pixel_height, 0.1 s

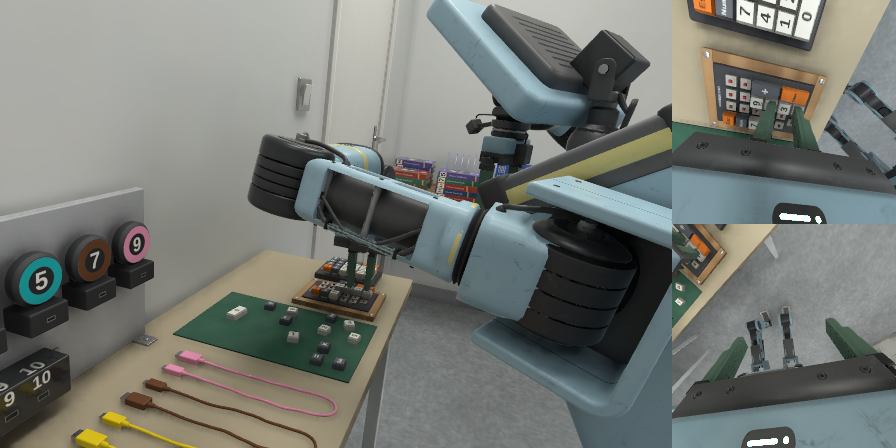R 331 165 887, 0 100 0, 68 0 73, 110. L 83 356 868, 0 100 0, 95 0 -31, 24. Base. Camera 398, 3 27 96, 99 -10 0

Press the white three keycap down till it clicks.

L358280044
